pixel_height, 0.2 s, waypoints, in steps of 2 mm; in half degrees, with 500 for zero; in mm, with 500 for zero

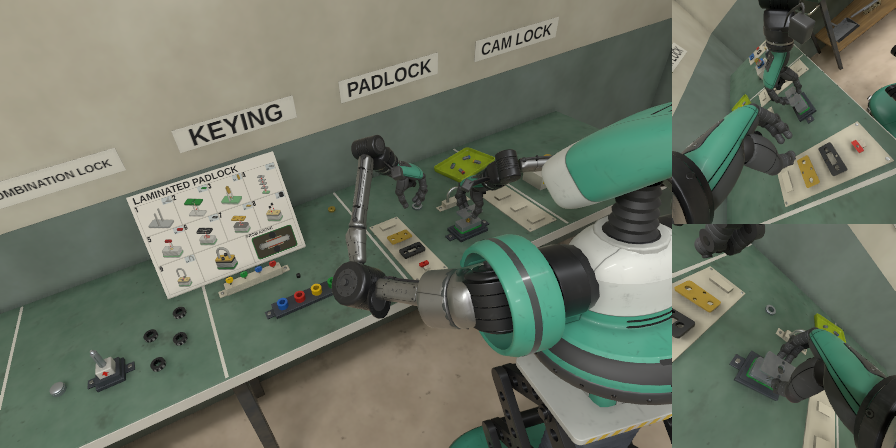R 285 763 956, 1 100 1, -40 -1 92, 31, tips 15 24 124, 24 70 125, 6 70 125, -10 43 56, -22 42 51. L 115 681 916, 0 100 1, -91 1 -41, 19, tips 15 -30 124, 24 -64 126, 6 -64 125, -10 -40 66, -22 -39 59. Camera 1701, -8 62 78, 99 13 0

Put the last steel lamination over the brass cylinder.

R468211466500500500485t501516496i499493499m499492497r500499500l501500500 L410201510t500499500m500499500r500500500l500500500
